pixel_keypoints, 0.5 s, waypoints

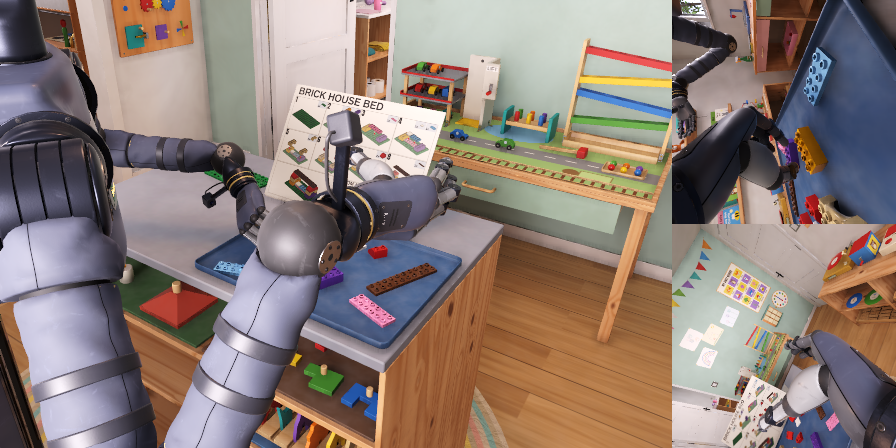R 73 -75 666, 0 -50 87, 98 18 10, 96, tips 15 -12 123, 21 106 124, 4 106 125, -13 107 122, -28 104 102. L -116 45 1160, 74 65 19, 19 -46 87, 15, tips 16 -25 124, 16 -66 125, 6 -43 73, -10 -40 65, -21 -39 59. Base. Camera 1421, 2 -88 -47

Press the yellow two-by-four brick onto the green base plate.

R572476499513390499607417499 L398468491448512507439540475t500528500i500470500m500500501r500500501l500500500 B500500500
